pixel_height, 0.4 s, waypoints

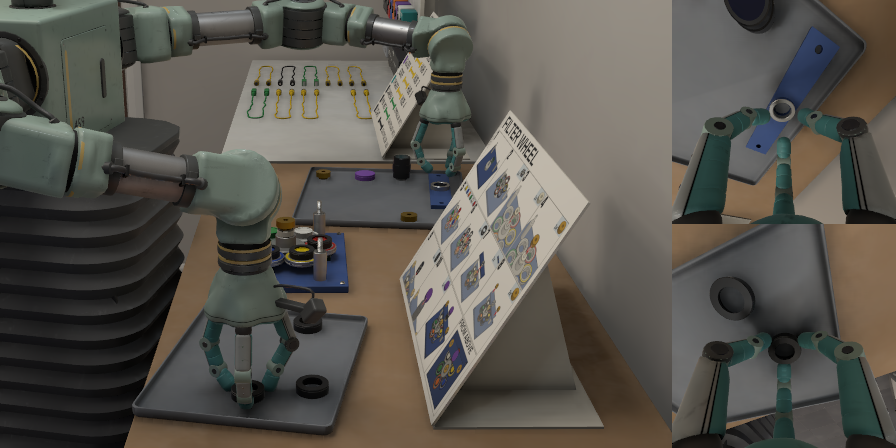R -97 554 1005, 0 100 0, -87 0 -50, 36, tips 0 -25 147, 23 14 147, -23 14 147. L 209 515 1795, 0 100 0, 56 0 83, 37, tips 0 27 147, 23 -13 146, -22 -13 146. Base. Camera 573, 0 33 94, 100 -1 0

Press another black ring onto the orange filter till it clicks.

R246374030500500500482t500513494i484490492m516491492 L442165058500500500501t500500500i500500500m500500500 B500500500
